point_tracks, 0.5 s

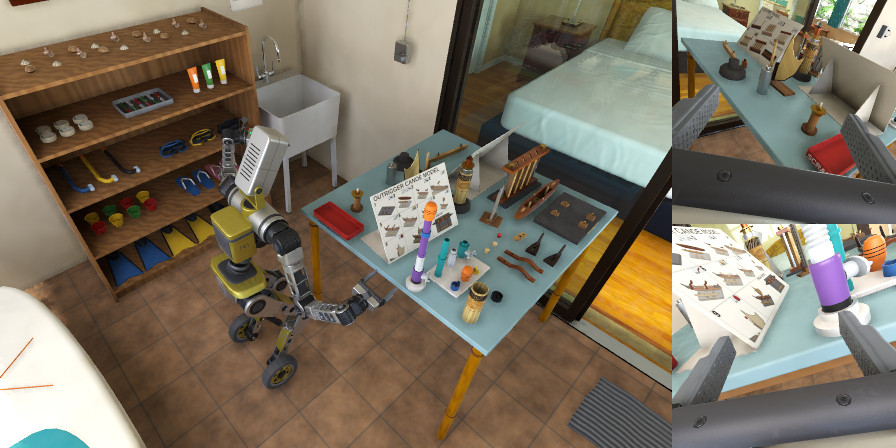R 185 221 1596, 72 -51 47, 69 60 -40, 93. L -285 -393 1924, 100 3 7, 4 64 -77, 110. Base. Camera 2211, 0 -74 -68
0: (361.7, 299.3, 1.539)
1: (372.6, 271.1, 1.618)
2: (394.4, 290.4, 1.573)
10: (247.1, 136.8, 1.915)
11: (272.3, 144.9, 1.873)
12: (274.4, 131.4, 1.974)
base: (0.000, 0.000, 0.000)

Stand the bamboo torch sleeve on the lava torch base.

0: (381.0, 306.2, 1.534)
1: (402.3, 283.8, 1.600)
2: (417.0, 308.3, 1.533)
